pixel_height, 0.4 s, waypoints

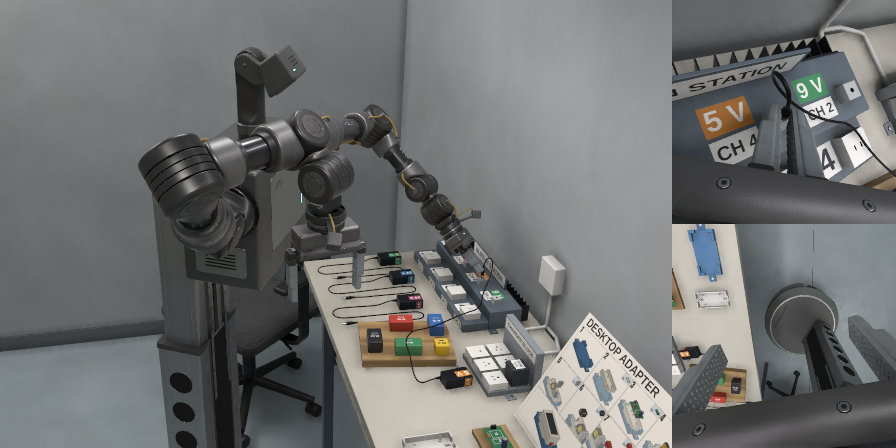R -11 692 1183, 0 100 0, -92 0 -39, 110. L 426 1074 1954, 59 69 -43, -37 -24 -89, 8. Base. Camera 1179, 1 43 90, 100 -1 0

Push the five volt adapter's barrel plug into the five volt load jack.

R324286487 L478269101516500493492 B500500500
